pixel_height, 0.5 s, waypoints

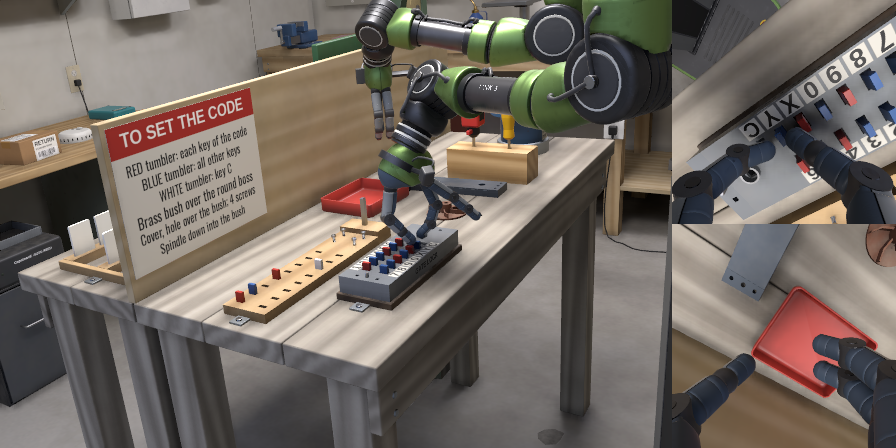R 66 340 1502, 0 100 0, 7 0 -100, 45, tips 0 -31 145, 12 30 146, -12 30 146. L 89 425 1080, 7 100 -5, -96 6 -26, 51, tips 0 10 145, 12 -103 128, -12 -13 143. Base. Camera 490, -3 34 94, 100 10 0

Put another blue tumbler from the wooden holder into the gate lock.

R381128151500499500501t500500500i500500500m500500500 L414234066500500500496t500496501i500500500m500498501 B500500500
